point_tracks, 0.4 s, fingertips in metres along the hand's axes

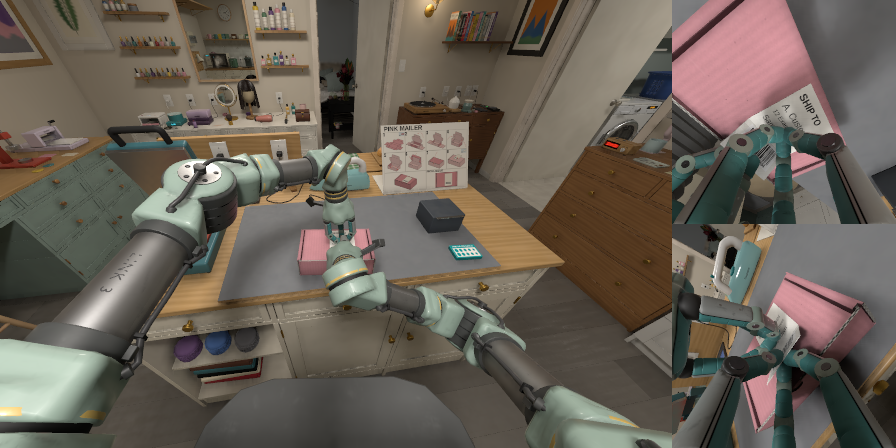R 20 75 628, -1 -12 99, 1 99 12, 0, tips 0 -9 146, 5 3 146, -6 4 146. L 18 45 672, 11 76 64, -2 -64 77, 0, tips 0 5 145, 5 -3 145, -5 -3 146. Base. Head -1 39. Camera 1409, 0 -78 -63
0: (344.2, 262.4, 0.509)
1: (342.0, 246.3, 0.627)
2: (342.0, 253.3, 0.629)
3 thumb: (0.000, -0.009, 0.146)
4 index: (0.005, 0.003, 0.146)
5 middle: (-0.006, 0.004, 0.146)
10: (336.7, 205.4, 0.596)
11: (340.9, 235.6, 0.680)
12: (341.1, 240.2, 0.665)
13 thumb: (0.000, 0.005, 0.145)
14 index: (0.005, -0.003, 0.145)
15 middle: (-0.005, -0.003, 0.146)
base: (0.000, 0.000, 0.000)
head: (-0.018, 0.680)

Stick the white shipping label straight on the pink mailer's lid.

0: (343.9, 261.8, 0.508)
1: (341.6, 244.9, 0.625)
2: (341.7, 253.9, 0.628)
3 thumb: (0.000, -0.013, 0.146)
4 index: (0.009, 0.005, 0.146)
5 middle: (-0.010, 0.005, 0.146)
10: (336.7, 211.2, 0.607)
11: (340.4, 235.2, 0.710)
12: (341.1, 251.1, 0.656)
13 thumb: (0.000, -0.024, 0.122)
14 index: (-0.031, 0.018, 0.108)
15 middle: (0.032, 0.019, 0.107)
